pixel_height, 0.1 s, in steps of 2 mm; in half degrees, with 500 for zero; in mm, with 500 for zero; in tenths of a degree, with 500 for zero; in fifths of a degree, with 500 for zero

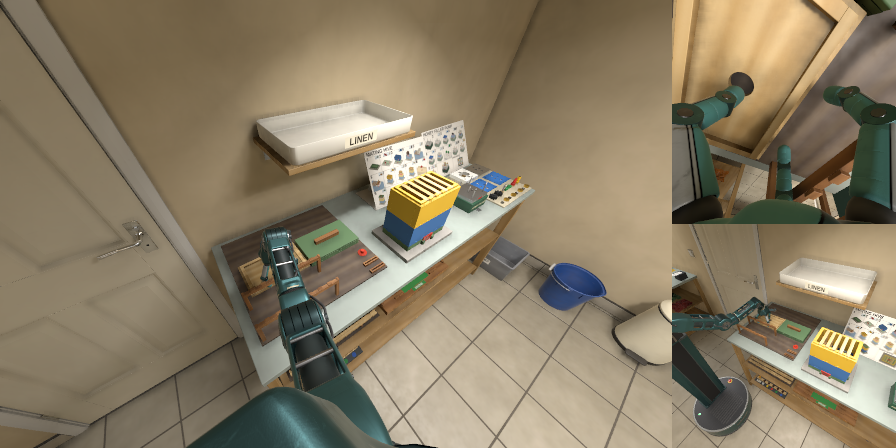R -213 689 502, 0 100 0, 59 0 -81, 97, tips 0 -57 153, 49 28 153, -49 28 153. Base. Head 55 42. Camera 1594, 0 67 74, 100 0 0

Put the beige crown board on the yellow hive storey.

R278271449500500501501t500501500i500500500m500500500 B500500500
